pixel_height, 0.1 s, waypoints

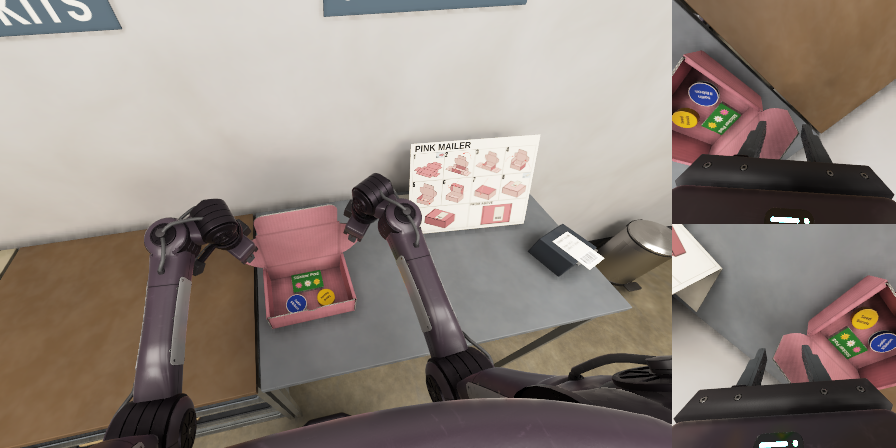R 57 594 468, -8 94 32, -48 25 -84, 50. L -239 594 398, -7 95 32, -80 -25 55, 50. Base. Head -12 50. Camera 772, 0 77 63, 100 0 0

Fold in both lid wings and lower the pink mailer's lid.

R355229177 L241251178500499500500 B500500500 E502500
